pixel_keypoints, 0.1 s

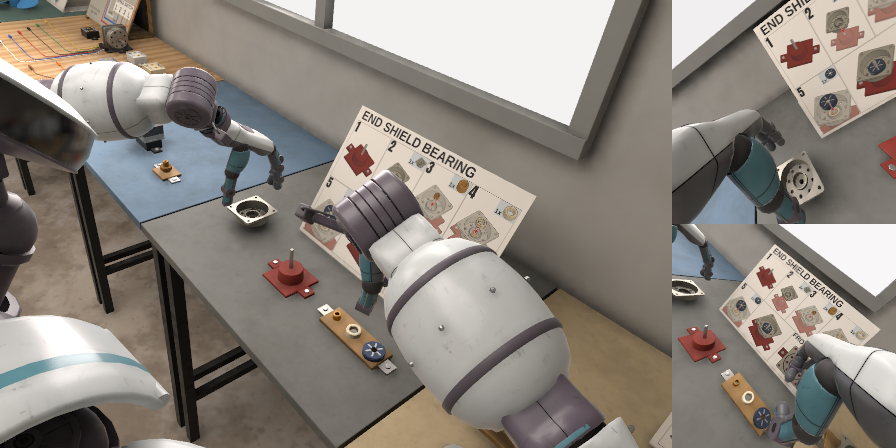R 70 110 832, -8 82 57, 50 -46 73, 22, tips 24 26 134, 26 83 135, 8 55 93. L -180 -76 1134, -9 81 58, -73 34 -59, 104, tips 21 4 154, 30 -120 155, 6 -120 154. Base. Camera 1488, 9 -82 -57

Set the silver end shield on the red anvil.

R545520513530619517538601509t500508500i500498500m500500500 L416372501391461499440434503t500500500i500500500m500500500 B500500500
